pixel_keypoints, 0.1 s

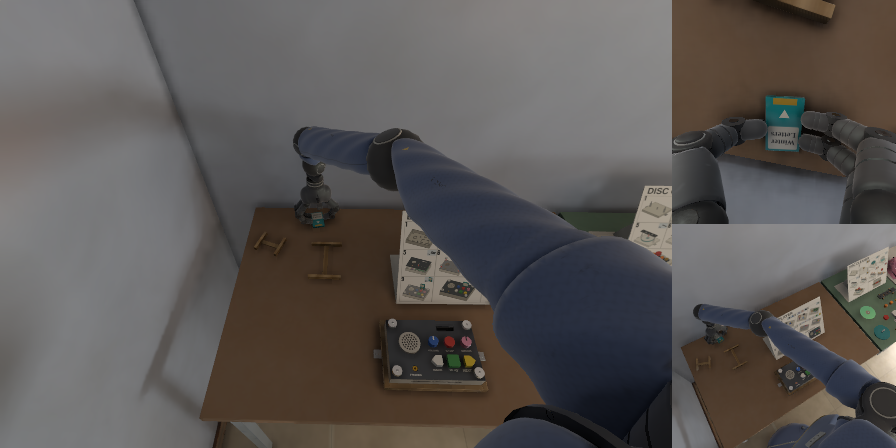R -72 -18 1255, 0 67 74, -99 12 -11, 38, tips 0 -31 159, 15 29 160, -15 29 159. Base. Camera 923, 0 -67 -74

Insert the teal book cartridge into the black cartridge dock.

R479456497486489496475492498t500505498i500497499m500498500 B500500500
